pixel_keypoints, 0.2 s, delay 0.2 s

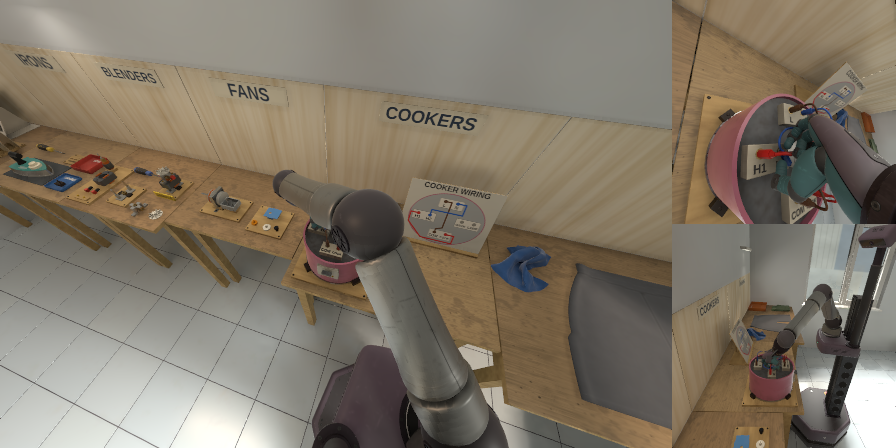R -39 11 783, 5 81 59, 80 -38 46, 10, tips 18 30 106, 18 64 108, 6 44 74, -10 40 66, -22 39 59. Base. Camera 795, 0 -62 -78

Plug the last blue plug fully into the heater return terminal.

R485458501486505504490502497t500504500i501494500m500500500r500500500l500500500 B500500500
